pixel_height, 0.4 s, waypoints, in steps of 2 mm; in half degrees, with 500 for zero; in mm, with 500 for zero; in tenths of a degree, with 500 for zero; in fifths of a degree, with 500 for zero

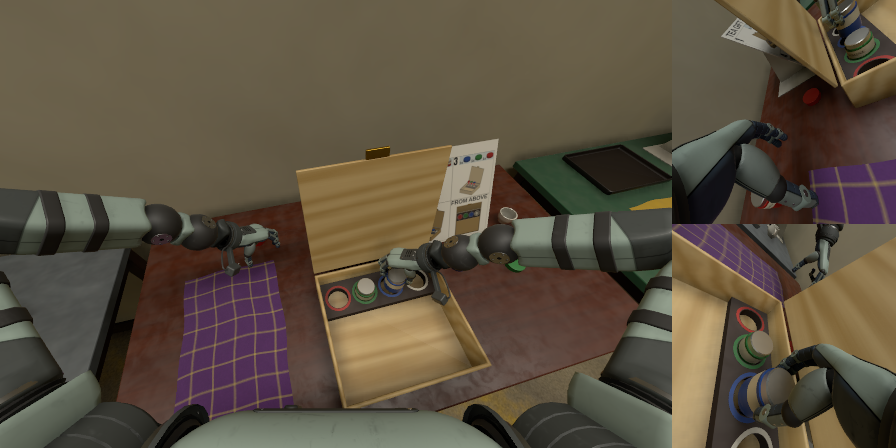R 152 598 284, 0 100 0, -88 -1 47, 45, tips 14 4 105, 20 61 105, 6 62 104, -9 36 47. L -192 571 335, 1 100 -4, -66 -3 -75, 72, tips 13 3 104, 20 -82 105, 5 -82 105, -8 -34 56. Base. Head 0 53. Camera 1492, 0 80 60, 100 0 0

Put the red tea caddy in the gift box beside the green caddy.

R393274447500500500485t501529496i497485497m499489496r500500500 L248222450504497500502t500500500i500500500m500500500r500500500 B500500500 E501500
